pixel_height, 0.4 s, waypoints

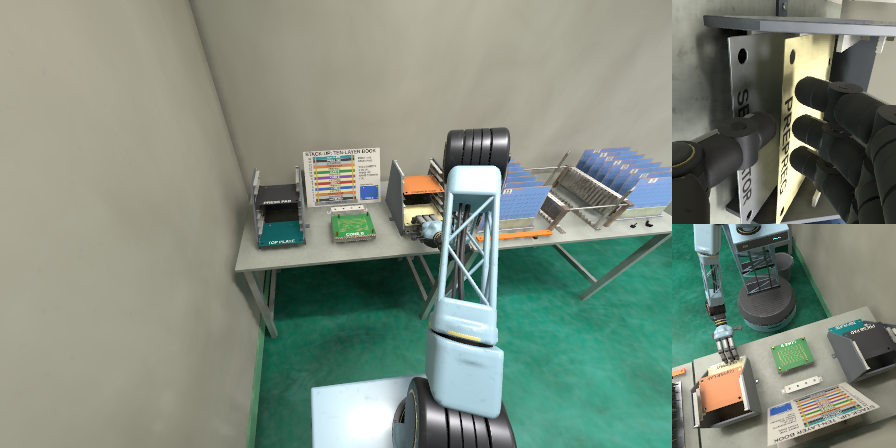R 399 795 841, -11 44 89, -5 -90 44, 12, tips 0 -18 176, 30 16 178, 0 16 178, -30 16 178. Base. Head -6 43. Camera 876, 0 68 73, 100 0 0

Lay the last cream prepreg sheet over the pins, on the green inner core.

R418223076500500500491t500505500i500494500m500496501r500496501
